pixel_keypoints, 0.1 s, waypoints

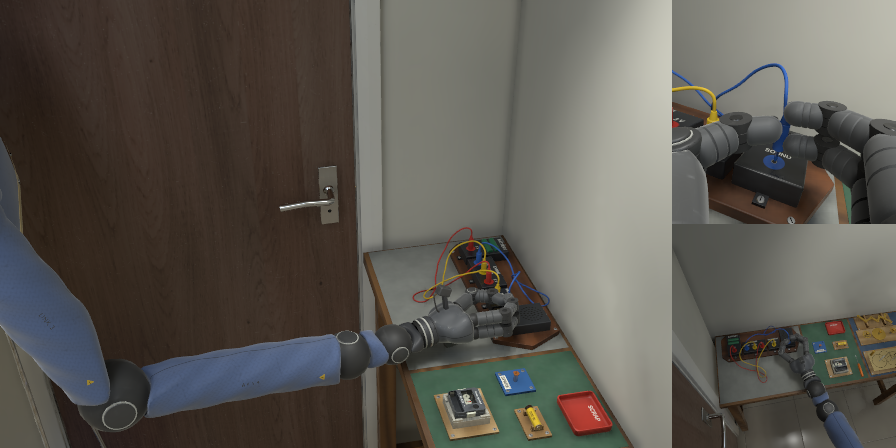R 348 155 1615, 92 -29 28, 37 34 -86, 0, tips 0 -13 158, 15 9 160, -15 10 160. Base. Camera 1092, -4 -84 -54

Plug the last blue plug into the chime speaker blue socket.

R621645503671614501674619504t500519487i500484490m500484490 B499500500
